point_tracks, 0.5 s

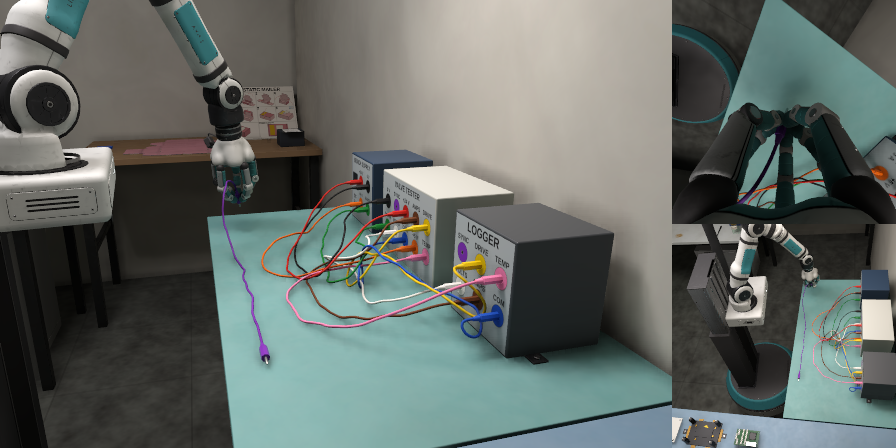R -239 -67 1300, 5 89 44, 98 4 -19, 6, tips 0 -10 144, 8 -3 141, 6 8 142, -5 12 144, -12 -6 144. Base. Camera 393, -1 -96 -29
0: (230.3, 148.3, 1.247)
1: (232.1, 195.2, 1.303)
2: (242.1, 195.5, 1.298)
3: (0.000, -0.010, 0.144)
4: (0.008, -0.003, 0.141)
5: (0.006, 0.008, 0.142)
6: (-0.005, 0.012, 0.144)
7: (-0.012, -0.006, 0.144)
base: (0.000, 0.000, 0.000)

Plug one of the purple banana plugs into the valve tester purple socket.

0: (243.1, 136.6, 1.167)
1: (258.7, 181.7, 1.240)
2: (267.3, 182.4, 1.224)
3: (0.001, 0.007, 0.132)
4: (-0.011, 0.003, 0.126)
5: (-0.006, -0.013, 0.124)
6: (0.002, -0.013, 0.127)
7: (0.011, 0.008, 0.125)
